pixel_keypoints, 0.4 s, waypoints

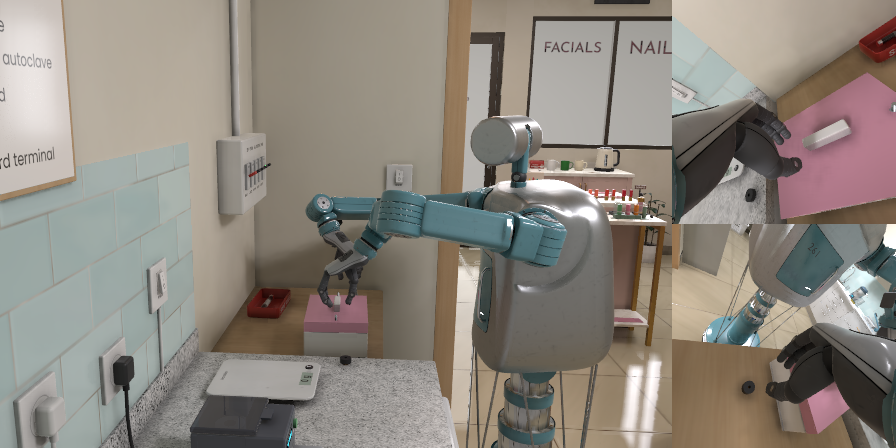R 34 156 1795, -1 98 20, 72 14 -68, 35, tips 15 22 124, 21 72 125, 4 72 125. L 7 194 1563, -2 98 21, 98 -2 21, 34, tips 15 -22 124, 21 -71 125, 4 -72 125. Base. Camera 1508, 1 -98 -20

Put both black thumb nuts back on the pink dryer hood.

R510547506502603507518610504t500500500i500500500m500500500 L506560432515629441495637421t500500500i500500500m500500500 B500500500
